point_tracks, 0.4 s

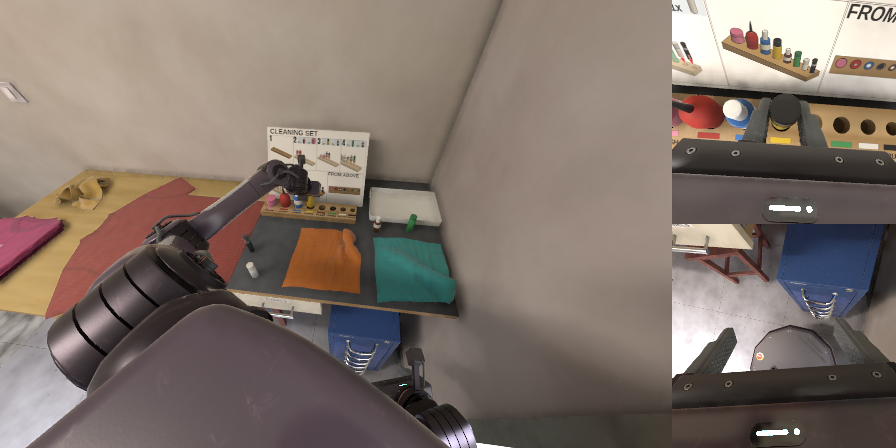R 99 352 523, -28 19 94, 96 2 28, 110. L -104 -120 877, 7 6 100, 99 10 -8, 29. Base. Head 38 48. Camera 670, 0 -66 -75
0: (407.4, 402.6, 0.410)
1: (351.2, 378.5, 0.504)
2: (401.7, 369.2, 0.541)
10: (301.6, 185.6, 0.757)
11: (314.6, 193.0, 0.875)
12: (302.3, 191.9, 0.878)
base: (0.000, 0.000, 0.000)
head: (0.667, 0.841)

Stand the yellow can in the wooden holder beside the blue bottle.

0: (407.5, 402.8, 0.410)
1: (351.2, 378.6, 0.504)
2: (401.7, 369.2, 0.541)
10: (302.3, 188.6, 0.765)
11: (314.5, 195.4, 0.882)
12: (303.2, 194.4, 0.886)
